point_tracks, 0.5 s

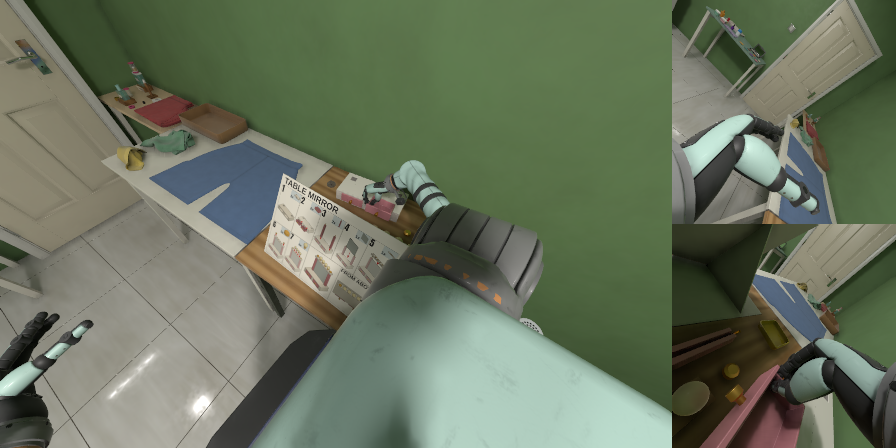R 124 -77 844, -11 60 80, -91 -39 16, 0, tips 13 34 103, 17 43 104, 3 42 104. L -387 141 317, 17 -78 60, 95 -3 -31, 81, tips 13 10 103, 18 -89 104, 3 -89 105. Base. Head -51 50. Camera 713, 4 -62 -79
0: (376.1, 178.6, 0.749)
1: (370.5, 203.6, 0.843)
2: (365.5, 201.6, 0.846)
3: (0.013, 0.034, 0.103)
4: (0.017, 0.043, 0.104)
5: (0.003, 0.042, 0.104)
10: (-38.8, 437.8, 0.244)
11: (82.8, 326.9, 0.301)
12: (41.9, 318.9, 0.332)
13: (0.013, 0.010, 0.103)
14: (0.018, -0.089, 0.104)
15: (0.003, -0.089, 0.105)
base: (0.000, 0.000, 0.000)
head: (-0.893, 0.877)

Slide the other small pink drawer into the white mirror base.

0: (371.6, 192.2, 0.788)
1: (367.6, 213.3, 0.886)
2: (362.7, 211.4, 0.889)
3: (0.016, 0.070, 0.078)
4: (0.016, 0.018, 0.088)
5: (0.004, 0.029, 0.096)
10: (-38.7, 438.1, 0.244)
11: (82.7, 327.0, 0.301)
12: (41.8, 319.0, 0.332)
